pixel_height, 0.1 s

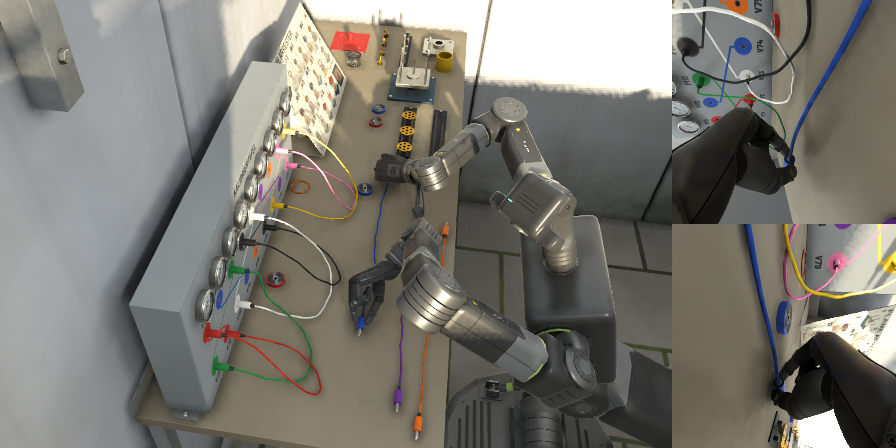R 145 1170 1363, 7 64 76, -99 -5 13, 3, tips 14 34 124, 16 59 125, 6 44 70, -10 40 62, -21 39 55. L 55 1149 850, -15 64 -75, 99 5 -16, 3, tips 14 -33 125, 17 -58 126, 6 -44 64, -10 -42 58, -22 -41 52. Base. Camera 1182, 0 71 71, 100 0 0

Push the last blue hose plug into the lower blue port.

R387172019500500500497t502513496i502488496m500500497r500501497l501500499 L360317033500500500497t501485495i501514495m500500500r500501500l500500500 B500500500
